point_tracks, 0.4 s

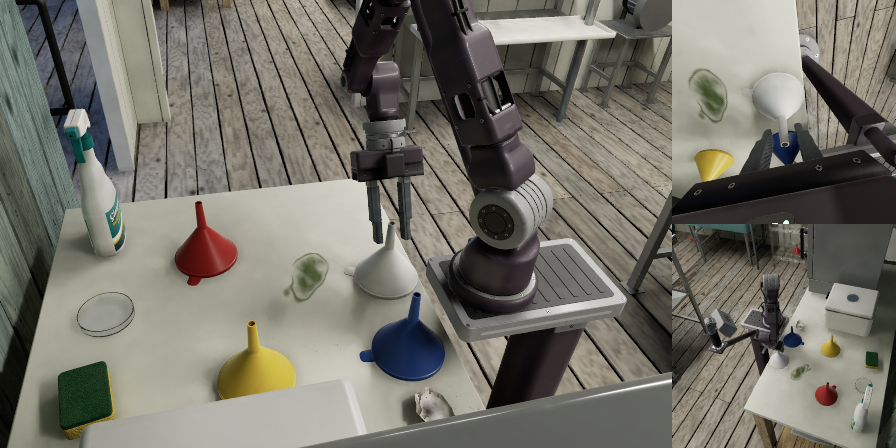R 94 17 941, 9 98 19, 97 -13 20, 37. Camera 692, 3 -79 -61
0: (385.7, 162.1, 0.918)
1: (374.6, 235.1, 0.935)
2: (406.7, 230.6, 0.947)

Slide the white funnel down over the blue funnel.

0: (386.5, 169.1, 0.920)
1: (376.8, 241.5, 0.939)
2: (405.7, 237.5, 0.949)
